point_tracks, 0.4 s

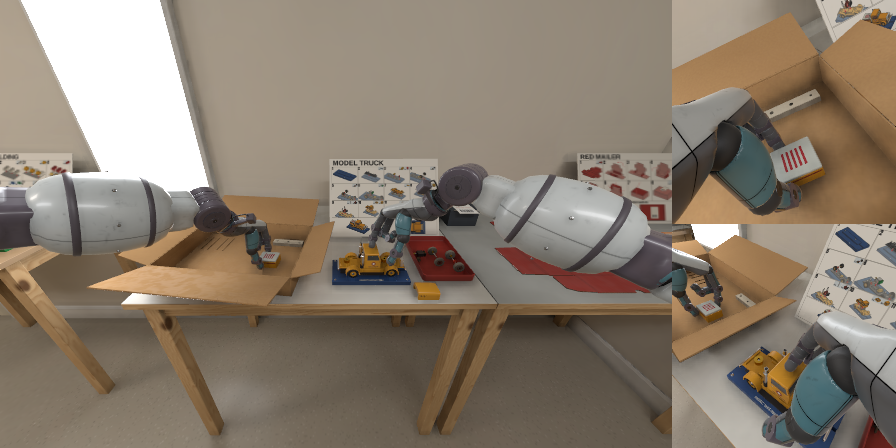R 123 69 632, -37 90 23, -38 -37 85, 46, tips 22 13 154, 21 103 155, 8 54 93. L -229 104 749, 18 88 44, -10 46 -88, 27, tips 21 -24 153, 22 -90 155, 8 -54 93. Base. Head 0 28. Camera 470, 0 -88 -47
0: (400.3, 207.5, 0.605)
1: (388.0, 254.5, 0.604)
2: (374.6, 243.2, 0.660)
3: (0.022, 0.013, 0.154)
4: (0.021, 0.103, 0.155)
5: (0.008, 0.054, 0.093)
10: (250.1, 222.6, 0.696)
11: (260.1, 260.3, 0.728)
12: (265.6, 251.6, 0.770)
13: (0.021, -0.024, 0.153)
14: (0.022, -0.090, 0.155)
15: (0.008, -0.054, 0.093)
base: (0.000, 0.000, 0.000)
head: (-0.001, 0.488)

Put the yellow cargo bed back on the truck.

0: (399.5, 210.0, 0.610)
1: (388.0, 256.8, 0.607)
2: (374.4, 245.7, 0.664)
4: (0.020, 0.104, 0.155)
5: (0.008, 0.055, 0.093)
10: (250.4, 222.8, 0.698)
11: (261.3, 258.7, 0.738)
12: (264.7, 253.4, 0.763)
13: (0.023, -0.049, 0.147)
14: (0.025, -0.065, 0.149)
15: (0.009, -0.054, 0.086)
